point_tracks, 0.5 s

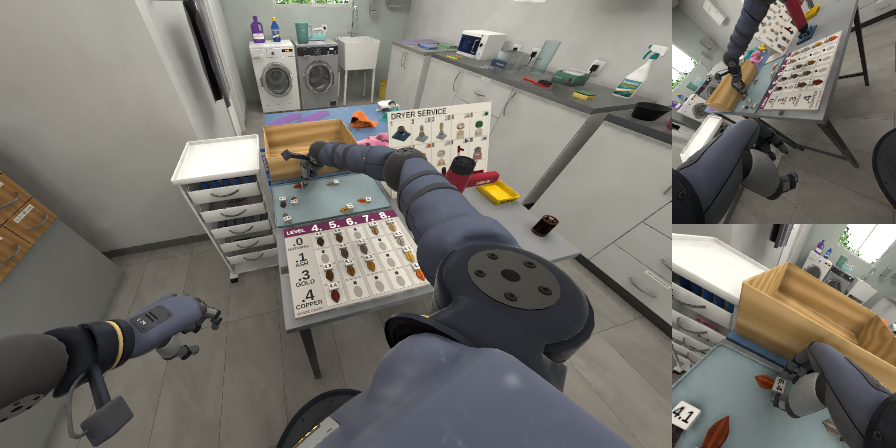R -128 -166 894, -21 67 71, -23 -74 63, 10, tips 15 29 125, 15 66 126, 6 44 74, -10 41 66, -22 39 59. L -243 207 413, 2 66 75, -48 66 -57, 18, tips 15 -23 124, 15 -70 125, 6 -44 75, -10 -40 66, -22 -39 59. Base. Head -43 46. Camera 551, 0 -69 -72
0: (306.5, 154.6, 0.808)
1: (303.4, 183.7, 0.884)
2: (302.3, 179.0, 0.903)
3: (0.015, 0.029, 0.125)
4: (0.015, 0.066, 0.126)
5: (0.006, 0.044, 0.074)
6: (-0.010, 0.041, 0.066)
7: (-0.022, 0.039, 0.059)
10: (164.8, 312.2, 0.322)
11: (194.4, 345.7, 0.402)
12: (211.5, 326.0, 0.424)
13: (0.015, -0.023, 0.124)
14: (0.015, -0.070, 0.125)
15: (0.006, -0.044, 0.075)
16: (-0.010, -0.040, 0.066)
17: (-0.022, -0.039, 0.059)
base: (0.000, 0.000, 0.000)
head: (-0.753, 0.805)

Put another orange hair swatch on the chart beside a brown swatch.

0: (306.5, 151.8, 0.799)
1: (303.2, 180.7, 0.878)
2: (302.4, 177.6, 0.890)
3: (0.015, 0.040, 0.121)
4: (0.016, 0.054, 0.122)
5: (0.007, 0.044, 0.069)
6: (-0.010, 0.040, 0.061)
7: (-0.020, 0.039, 0.054)
10: (164.9, 312.1, 0.323)
11: (194.6, 345.6, 0.402)
12: (211.5, 325.9, 0.424)
13: (0.015, -0.024, 0.124)
15: (0.006, -0.043, 0.074)
17: (-0.021, -0.039, 0.060)
